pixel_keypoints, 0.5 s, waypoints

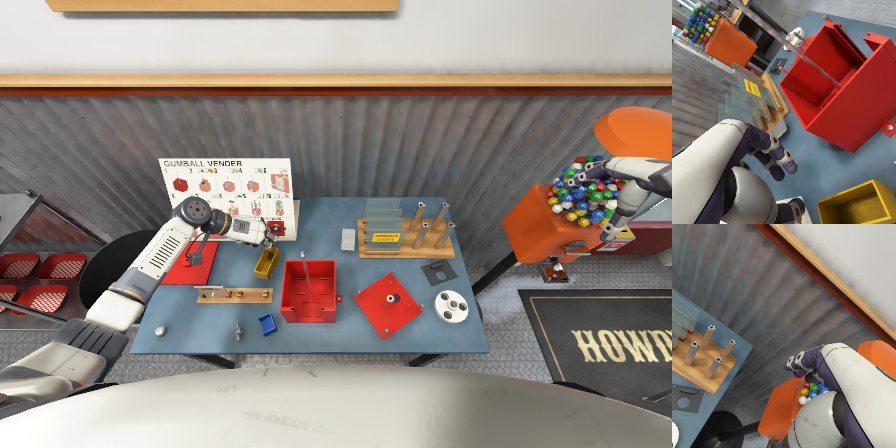R 451 -28 481, 0 56 83, 0 -83 56, 96, tips 15 -12 123, 21 106 124, 4 106 125, -13 107 122, -28 104 102. L -221 61 803, 9 35 93, -99 -1 10, 24, tips 15 -26 124, 24 -65 126, 6 -66 125, -10 -40 66, -21 -39 60. Base. Head 0 56. Camera 864, 0 -56 -83

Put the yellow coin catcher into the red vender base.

R816398500 L402532567415545559425547557t500496500i500501499m500503499r500500500l500500500 B500500500 E500500
